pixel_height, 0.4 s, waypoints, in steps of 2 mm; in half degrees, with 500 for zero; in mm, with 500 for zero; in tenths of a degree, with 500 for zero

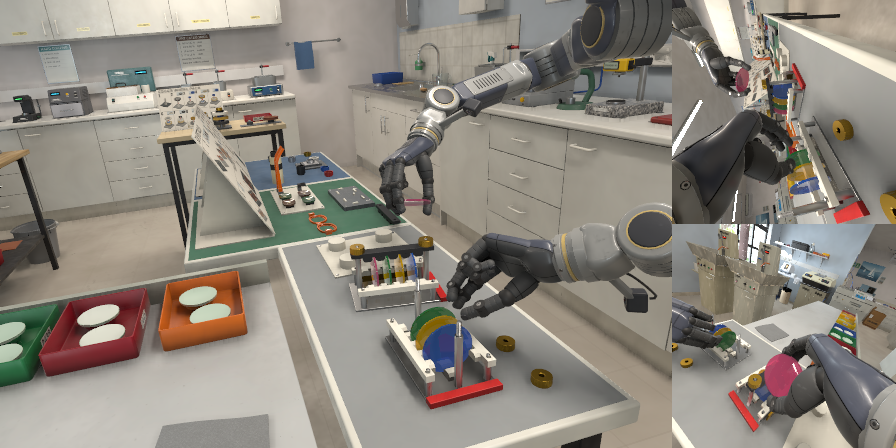R 113 270 775, -1 89 -46, -81 -28 -52, 50, tips 16 12 124, 24 81 126, 6 73 125, -10 43 56, -22 42 51. L 149 339 552, -82 57 -11, 20 10 -97, 18, tips 14 -31 124, 24 -63 126, 6 -64 125, -10 -40 66, -21 -39 59. Base. Camera 1274, -3 35 94, 100 8 0

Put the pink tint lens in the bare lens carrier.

R431212514460462510485t500511499i500495500m500493498r500499500l501500501 L494240507530499508500t500500500i500500500m500501500r500500500l500500500 B500500500
